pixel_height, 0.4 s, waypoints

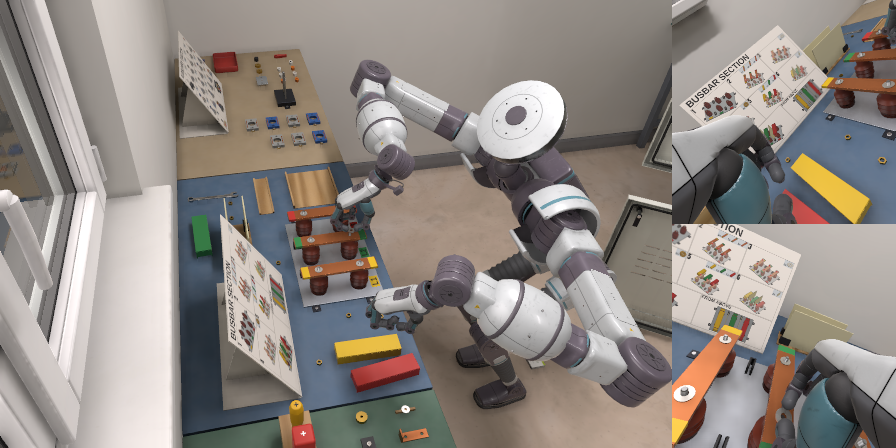R 62 1157 1281, -5 99 -16, -100 -5 -3, 5, tips 24 39 133, 27 72 136, 9 55 81. L 152 1097 863, 0 100 0, 98 0 -22, 6, tips 24 -39 133, 27 -78 135, 9 -54 93. Base. Camera 1262, 1 66 75, 100 -2 0

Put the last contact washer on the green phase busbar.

R348231097500500500495t501503499i500497499m500500501 L391328165t500500500i500500500m500500500 B500500500
